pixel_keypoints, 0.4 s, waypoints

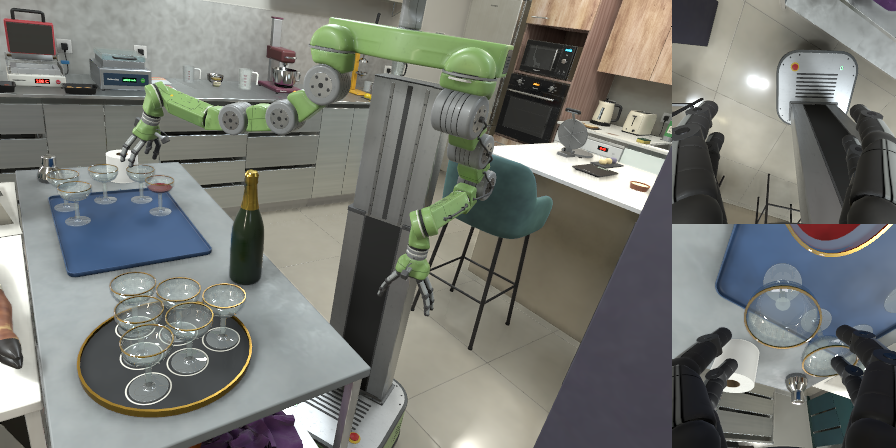R -710 -241 1656, -45 76 47, -33 35 -88, 104, tips 19 -60 147, 18 60 147, -18 60 147, -18 -60 147. L 206 224 1360, -14 90 42, -86 -32 40, 126, tips 18 74 147, 18 -74 147, -18 -74 147, -18 74 147. Base. Camera 744, 14 -90 -42

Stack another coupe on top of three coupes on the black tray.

R312369506317404509291417504t500500500i500500500m500500500r500500500 L576559500546597500591625500 B500500500
